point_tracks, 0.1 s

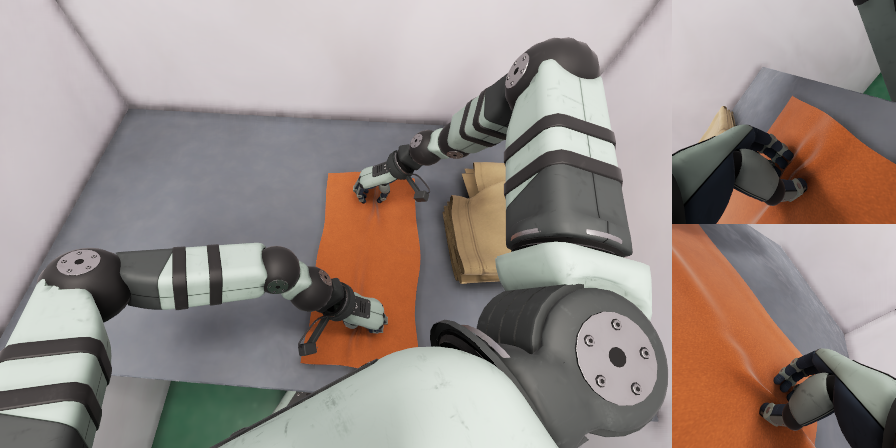R 85 -63 813, -1 50 87, -100 -8 4, 25, tips 13 17 105, 18 55 106, 4 55 105, -11 50 102. L 56 206 659, 1 49 87, -100 -8 5, 24, tips 12 -18 105, 17 -56 105, 3 -55 105, -10 -50 103. Base. Head -26 60. Camera 1510, 0 -50 -87
0: (374.8, 166.4, 0.709)
1: (378.6, 198.3, 0.812)
2: (360.3, 197.0, 0.814)
3: (0.013, 0.017, 0.105)
4: (0.018, 0.055, 0.106)
5: (0.004, 0.055, 0.105)
6: (-0.011, 0.050, 0.102)
10: (367.4, 310.4, 0.554)
11: (351.7, 324.4, 0.661)
12: (373.8, 326.6, 0.658)
13: (0.012, -0.018, 0.105)
14: (0.017, -0.056, 0.105)
15: (0.003, -0.055, 0.105)
16: (-0.010, -0.050, 0.103)
base: (0.000, 0.000, 0.000)
head: (-0.451, 1.051)

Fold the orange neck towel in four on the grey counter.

0: (375.3, 167.6, 0.713)
1: (377.2, 199.3, 0.816)
2: (363.0, 198.3, 0.817)
3: (0.013, 0.023, 0.105)
4: (0.018, 0.049, 0.106)
5: (0.004, 0.050, 0.105)
6: (-0.011, 0.045, 0.102)
10: (366.8, 310.8, 0.558)
11: (352.9, 325.0, 0.664)
12: (370.7, 326.7, 0.662)
13: (0.013, -0.024, 0.105)
14: (0.017, -0.052, 0.105)
15: (0.003, -0.051, 0.105)
16: (-0.010, -0.044, 0.102)
